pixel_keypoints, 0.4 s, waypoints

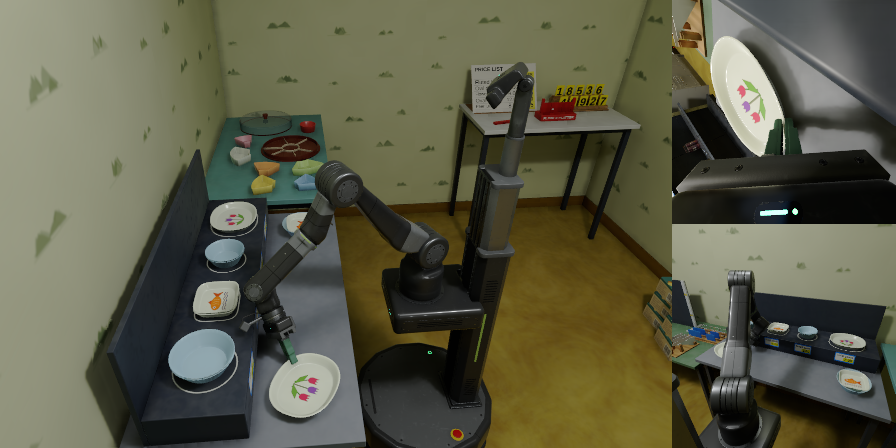R -124 384 1316, 40 92 -1, -48 21 85, 3. Base. Camera 1055, -1 -84 -54

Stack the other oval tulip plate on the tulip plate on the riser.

R439638495456696498454696493 B500500500
